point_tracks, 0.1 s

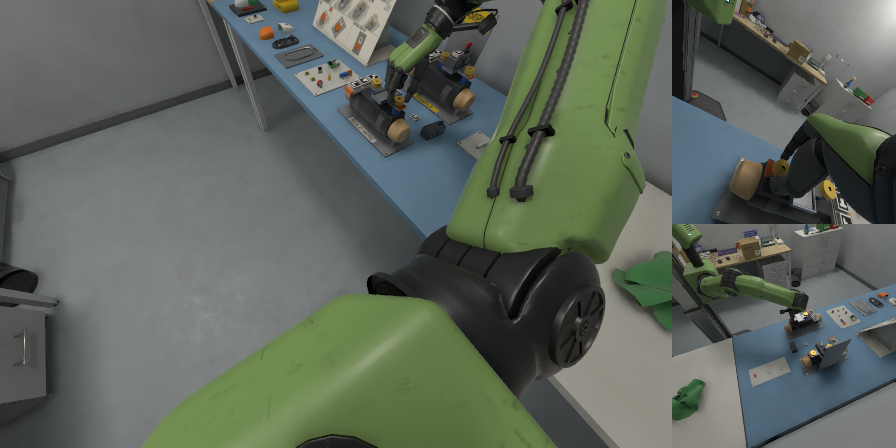R 161 -317 565, -2 48 88, -92 33 -20, 15, tips 17 26 125, 15 67 126, 7 44 72, -10 41 64. Base. Camera 477, 0 -48 -88
0: (414.4, 40.8, 0.460)
1: (404.7, 96.1, 0.569)
2: (392.6, 99.1, 0.562)
3: (0.017, 0.026, 0.125)
4: (0.015, 0.067, 0.126)
5: (0.007, 0.044, 0.072)
6: (-0.010, 0.041, 0.064)
base: (0.000, 0.000, 0.000)

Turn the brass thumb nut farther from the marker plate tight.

0: (414.3, 40.8, 0.461)
1: (405.0, 95.9, 0.570)
2: (392.1, 99.2, 0.562)
3: (0.009, 0.025, 0.125)
4: (0.022, 0.069, 0.126)
5: (0.007, 0.044, 0.071)
